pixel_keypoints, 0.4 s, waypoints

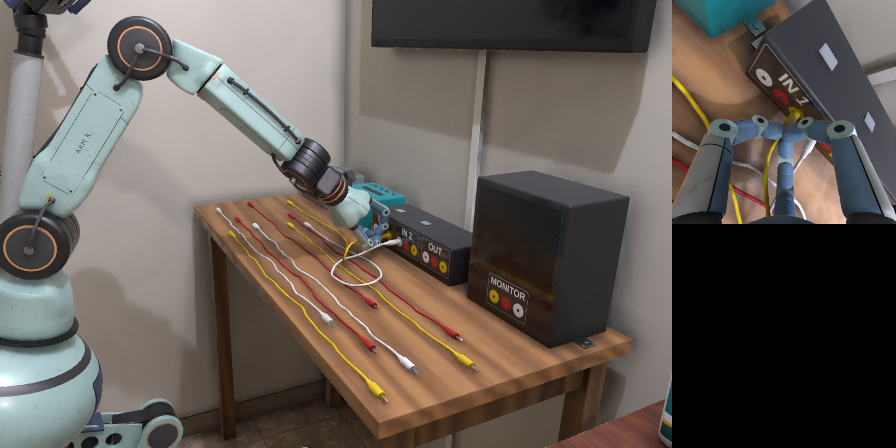R 92 28 1199, 60 58 56, 66 5 -75, 0, tips 0 -9 133, 4 3 130, -8 7 134. Base. Camera 436, 1 -95 -31

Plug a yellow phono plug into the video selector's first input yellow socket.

R510469501536517507548519495t500521481i478487476m527482469 B500500500
